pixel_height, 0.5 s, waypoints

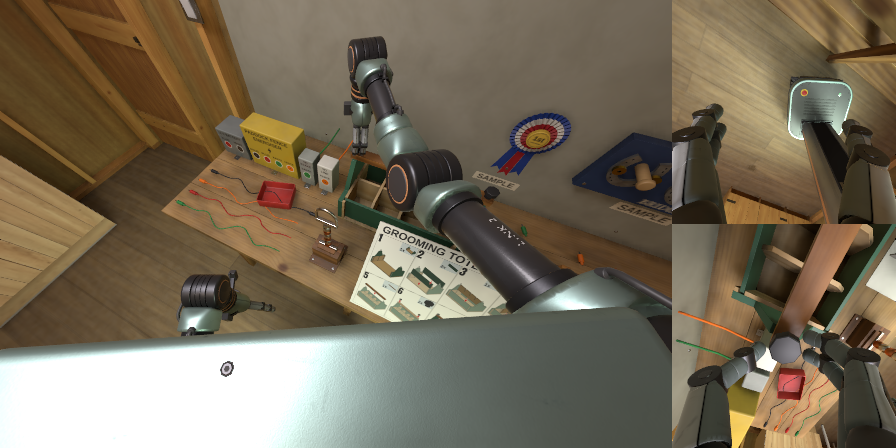R 67 484 560, 0 100 0, 1 0 -100, 40, tips 0 -29 145, 12 28 146, -12 28 146. L -266 713 115, 0 100 0, 100 0 6, 126, tips 0 75 145, 12 -74 147, -12 -74 147. Base. Camera 742, 0 87 50, 100 0 0

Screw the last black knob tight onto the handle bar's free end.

R357143257500512500484t500509500i500492500m500491500 B500500500
